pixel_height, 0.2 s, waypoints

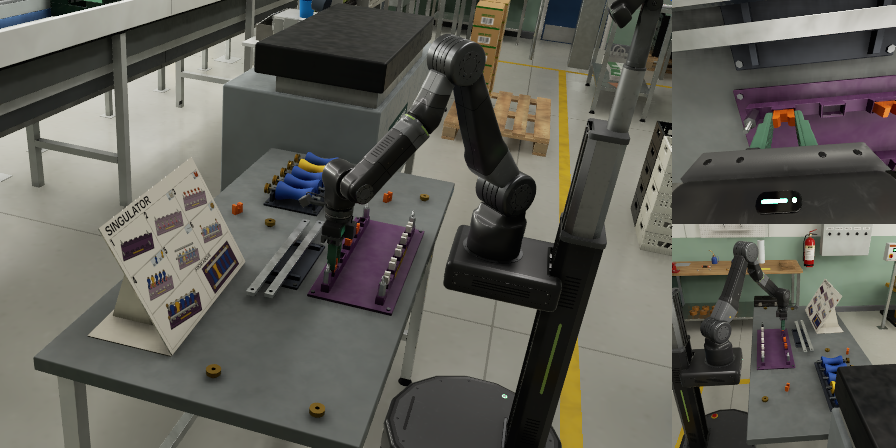R 74 853 1518, 0 100 0, 28 0 96, 29. Base. Camera 916, 4 44 90, 100 -9 0

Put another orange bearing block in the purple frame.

R333262059501500500511 B500499500
